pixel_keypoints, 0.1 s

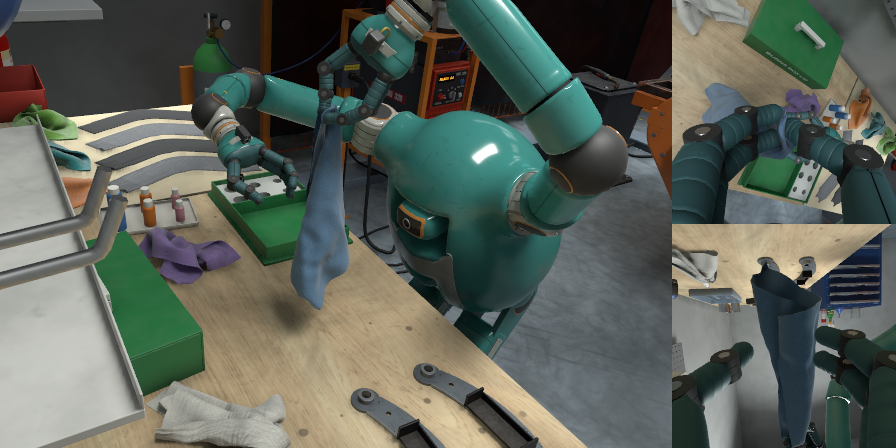R -109 -56 979, 57 68 -46, 78 -28 56, 50, tips 0 -34 146, 12 33 146, -12 32 146. L -9 -160 791, -64 67 37, -70 -71 9, 0, tips 0 7 143, 12 -9 145, -12 -9 144. Base. Camera 654, 7 -86 -51

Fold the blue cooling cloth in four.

R402386496419458495454441500t500500501i500500500m500500500 L549230498488322501497337499t500493497i500505498m500504499 B500500500
